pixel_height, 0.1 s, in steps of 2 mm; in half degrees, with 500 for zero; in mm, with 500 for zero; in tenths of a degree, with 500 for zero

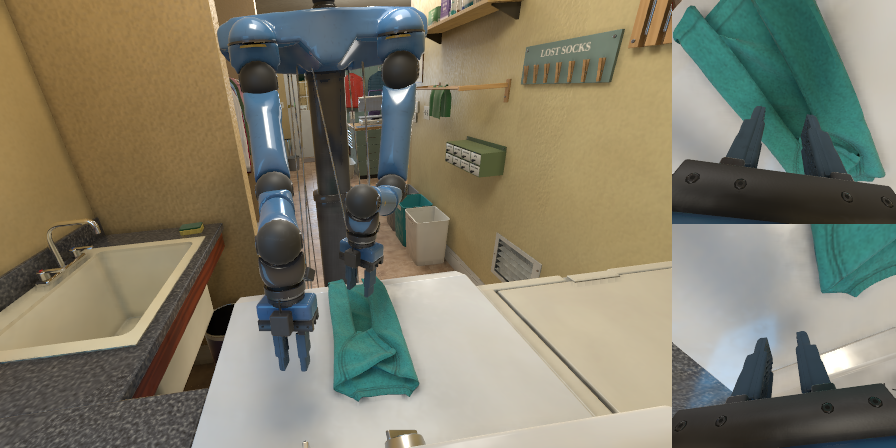R -107 445 412, 1 98 -19, 99 -4 -13, 28. L 27 455 638, -7 100 -1, 79 4 -62, 41. Base. Camera 1478, -3 40 91, 100 7 0

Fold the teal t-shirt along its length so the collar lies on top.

R298360515503497498503 L368292511502483503497 B500500500
